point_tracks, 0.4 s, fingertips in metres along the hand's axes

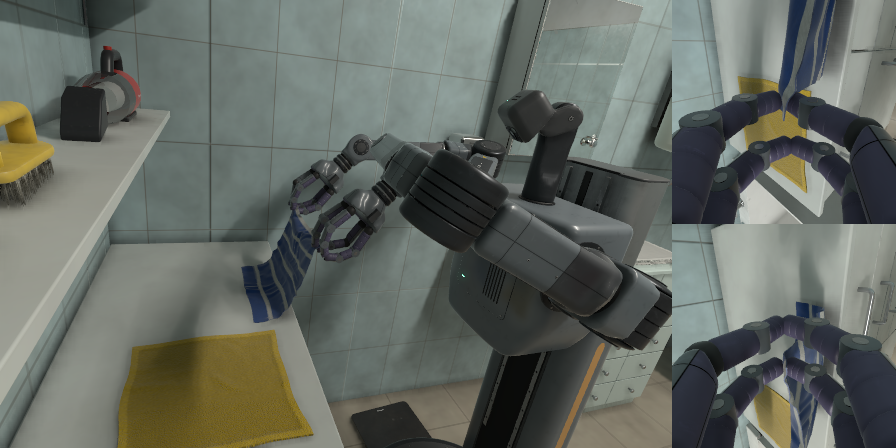R -125 -58 1204, -75 66 2, 59 65 47, 0, tips 22 -6 176, 22 6 177, -22 8 178, -22 -9 178. L -30 57 926, -74 67 3, 60 64 47, 0, tips 22 7 177, 22 -11 177, -22 1 173, -22 14 173. Camera 1445, 11 -93 -35
0: (323.7, 178.4, 1.201)
1: (292.6, 202.0, 1.199)
2: (296.8, 206.4, 1.209)
3 thumb: (0.022, -0.006, 0.176)
4 index: (0.022, 0.006, 0.177)
5 middle: (-0.022, 0.008, 0.178)
6 ring: (-0.022, -0.009, 0.178)
10: (359.7, 213.3, 0.923)
11: (324.8, 249.6, 0.931)
12: (319.6, 244.5, 0.922)
13 thumb: (0.022, 0.007, 0.177)
14 index: (0.022, -0.011, 0.177)
15 middle: (-0.022, 0.001, 0.173)
16 ring: (-0.022, 0.014, 0.173)

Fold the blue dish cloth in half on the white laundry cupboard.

0: (329.1, 152.6, 1.177)
1: (298.9, 178.6, 1.178)
2: (303.4, 182.9, 1.187)
3 thumb: (0.022, 0.020, 0.161)
4 index: (0.022, -0.033, 0.152)
5 middle: (-0.022, -0.033, 0.153)
6 ring: (-0.022, 0.032, 0.153)
10: (368.1, 180.5, 0.897)
11: (334.4, 220.2, 0.908)
12: (328.8, 214.9, 0.898)
13 thumb: (0.022, -0.021, 0.161)
14 index: (0.022, 0.030, 0.153)
15 middle: (-0.022, 0.027, 0.155)
16 ring: (-0.022, -0.015, 0.159)
